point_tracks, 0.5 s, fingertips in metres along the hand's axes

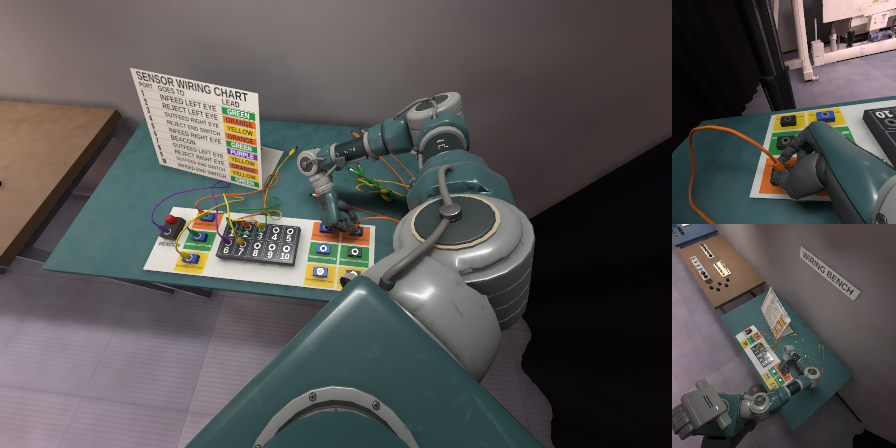R 57 7 680, 73 46 51, -30 88 -37, 2, tips 15 34 124, 16 56 126, 7 45 63, -10 43 56, -22 42 51. Base. Head -44 64. Camera 668, 0 -44 -90
0: (323.9, 205.6, 0.620)
1: (355.0, 222.2, 0.684)
2: (353.0, 228.8, 0.676)
3 thumb: (0.015, 0.034, 0.124)
4 index: (0.016, 0.056, 0.126)
5 middle: (0.007, 0.045, 0.063)
6 ring: (-0.010, 0.043, 0.056)
7 little: (-0.022, 0.042, 0.051)
base: (0.000, 0.000, 0.000)
head: (-0.770, 1.115)

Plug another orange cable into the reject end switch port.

0: (324.2, 204.7, 0.616)
1: (355.2, 221.8, 0.681)
2: (353.4, 227.7, 0.674)
3 thumb: (0.018, 0.065, 0.111)
4 index: (0.022, 0.025, 0.110)
6 ring: (-0.010, 0.043, 0.055)
7 little: (-0.021, 0.042, 0.051)
head: (-0.769, 1.114)
